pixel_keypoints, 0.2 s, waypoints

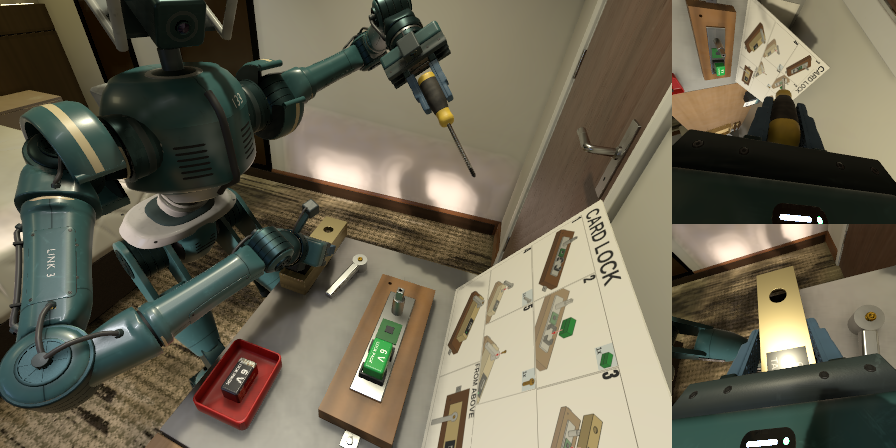R -42 48 755, 32 3 95, 91 26 -32, 58. L 175 -216 583, 34 91 -24, 81 -41 -42, 29. Base. Camera 524, 1 -80 -59

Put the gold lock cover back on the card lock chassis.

R457525488467518488494531492 L572234500604309510593319490 B500500500
